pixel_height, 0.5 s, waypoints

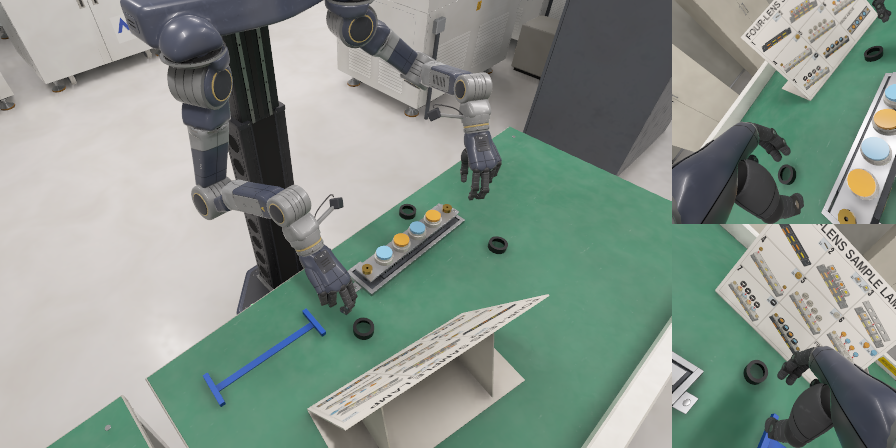R -25 803 552, 0 100 0, 67 0 -75, 51, tips 15 14 124, 24 80 125, 7 80 125, -10 40 66, -21 39 60. L 314 734 830, 0 100 1, -20 -1 98, 51, tips 15 -14 124, 24 -80 125, 6 -80 125, -10 -40 66, -21 -39 60. Base. Camera 906, -2 72 69, 100 3 0

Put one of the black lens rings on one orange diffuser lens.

R335295104500500500499t500501500i500500500m500500500r500500500l500500500 L469185172t500499500i500500500m500500500r500500500l500500500 B505469541
